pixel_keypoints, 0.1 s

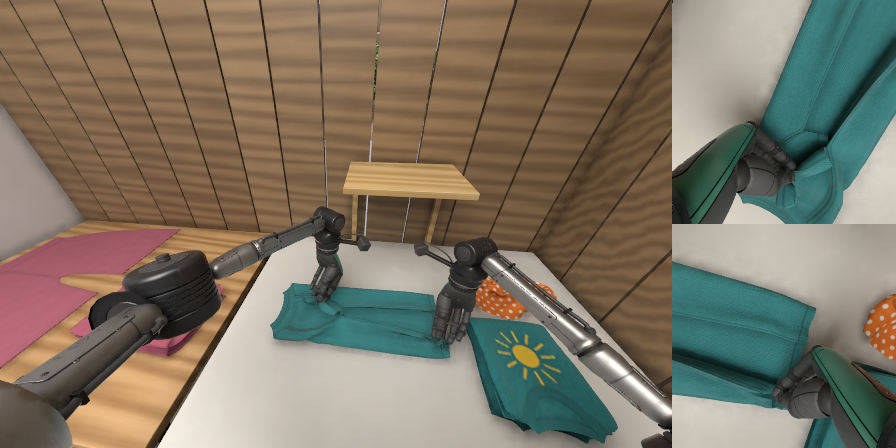R 240 259 529, -35 93 -13, 36 27 89, 0, tips 14 45 124, 21 48 125, 5 53 125, -13 47 121, -28 49 109. L -37 200 610, -38 92 -12, -40 -28 -87, 0, tips 15 -40 125, 22 -52 126, 4 -49 125, -12 -47 122, -28 -49 109. Base. Camera 1343, -1 -84 -54

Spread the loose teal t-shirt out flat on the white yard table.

R614589501600663495600660507t506536479i498479490m500489494r500501500l500500500 L502547501484608501487608501t505460477i497524488m501511494r500499500l500500500 B500500500
